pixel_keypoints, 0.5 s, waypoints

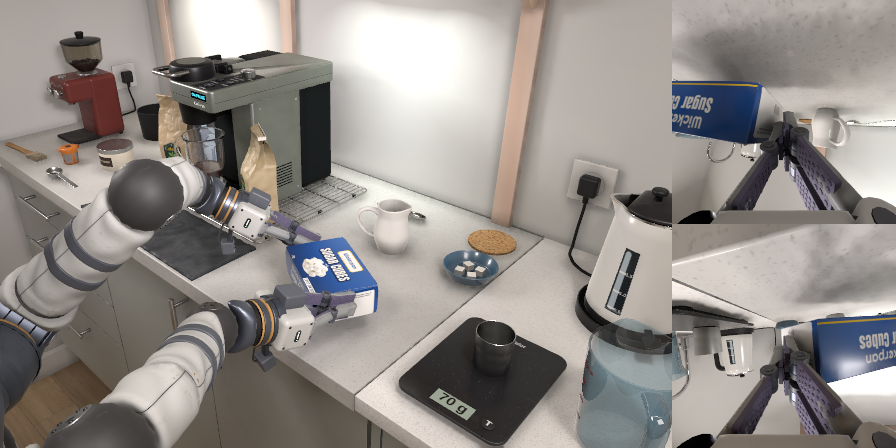R 13 128 868, 75 -2 67, -60 -47 65, 0. L -50 36 1029, 87 43 25, -10 -35 93, 0. Camera 609, 0 -88 -48

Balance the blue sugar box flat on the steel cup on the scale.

R476613434548608431539593436 L454458443516506435516514428
